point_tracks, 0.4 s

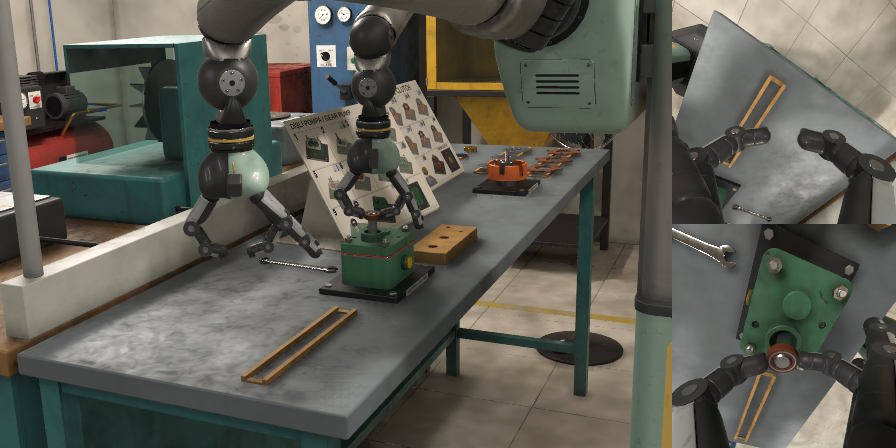R 66 -11 1562, 1 97 26, 100 0 -2, 25, tips 0 -23 129, 23 82 144, 0 19 130, -23 79 145. L -131 44 1174, 3 97 25, -100 4 -5, 24, tips 0 22 129, 23 -102 129, 0 -20 130, -23 -101 131. Base. Camera 511, -4 -97 -25
0: (372.4, 150.2, 1.531)
1: (359.6, 217.1, 1.563)
2: (384.8, 217.0, 1.562)
3: (0.000, -0.023, 0.129)
4: (0.023, 0.082, 0.144)
5: (0.000, 0.019, 0.130)
6: (-0.023, 0.079, 0.145)
10: (231.9, 167.7, 1.144)
11: (220.4, 257.1, 1.173)
12: (253.5, 255.6, 1.175)
13: (0.000, 0.022, 0.129)
14: (0.023, -0.102, 0.129)
15: (0.000, -0.020, 0.130)
16: (-0.023, -0.101, 0.131)
base: (0.000, 0.000, 0.000)

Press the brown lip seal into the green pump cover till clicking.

0: (372.6, 156.7, 1.533)
1: (364.0, 223.3, 1.565)
2: (380.8, 223.2, 1.565)
3: (0.000, -0.019, 0.127)
5: (0.000, 0.013, 0.128)
6: (-0.023, 0.078, 0.145)
10: (231.9, 167.8, 1.144)
11: (220.3, 257.2, 1.173)
12: (253.5, 255.8, 1.175)
14: (0.023, -0.102, 0.130)
16: (-0.023, -0.104, 0.128)
